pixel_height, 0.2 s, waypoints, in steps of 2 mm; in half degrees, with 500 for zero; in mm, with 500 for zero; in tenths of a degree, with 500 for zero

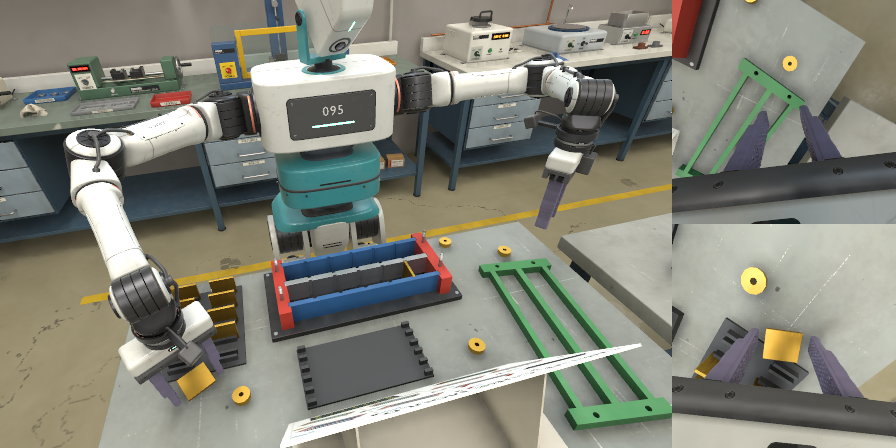R -281 617 377, -1 99 11, -75 7 -66, 73. L 440 483 666, 0 100 1, 64 0 76, 46. Base. Camera 1464, -3 59 81, 100 4 0

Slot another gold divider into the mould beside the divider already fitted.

R197383418 B500500500
